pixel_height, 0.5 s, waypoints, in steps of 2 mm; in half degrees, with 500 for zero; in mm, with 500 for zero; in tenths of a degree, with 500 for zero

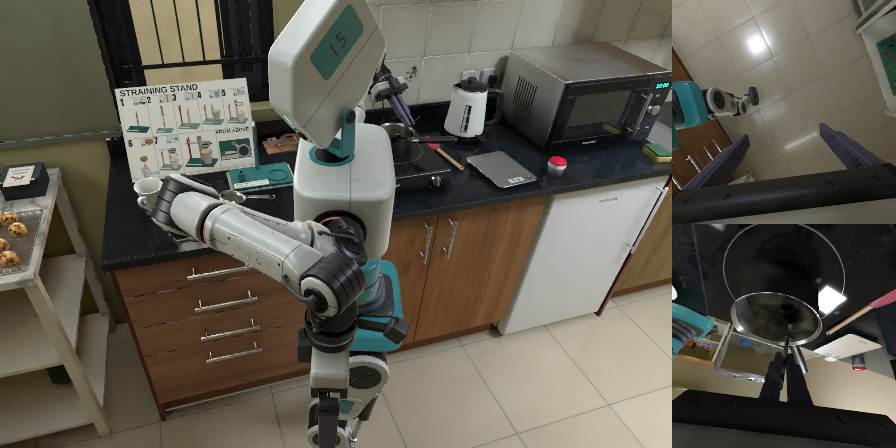R 280 774 1567, 50 61 -62, 77 2 64, 9. L 9 678 417, 0 100 0, -2 0 -100, 128. Base. Camera 1850, 2 62 79, 100 -3 0

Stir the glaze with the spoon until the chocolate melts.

R400126539500500500491 L328404586 B500500500
